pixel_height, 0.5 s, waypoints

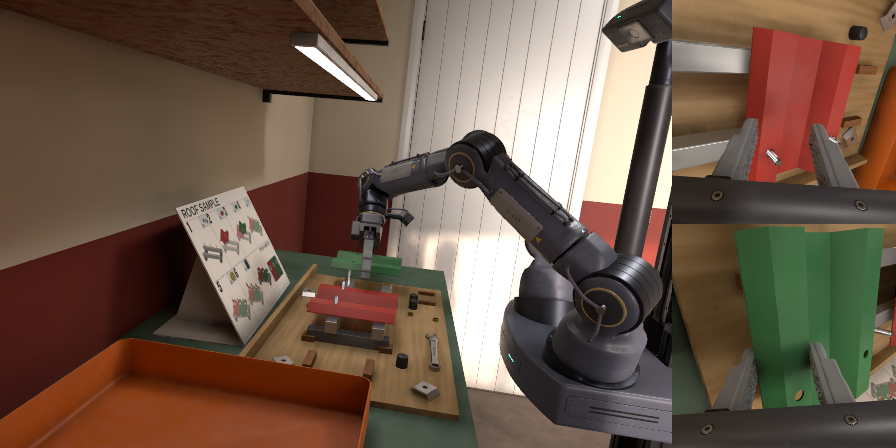R 124 346 1333, -10 78 -62, -13 -63 -77, 42. L 96 309 1074, -6 83 -56, -8 -56 -82, 44. Base. Camera 439, 2 19 98, 100 -9 0

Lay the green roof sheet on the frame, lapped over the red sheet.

R365253133500500500490 L340272150529472500500 B500500500
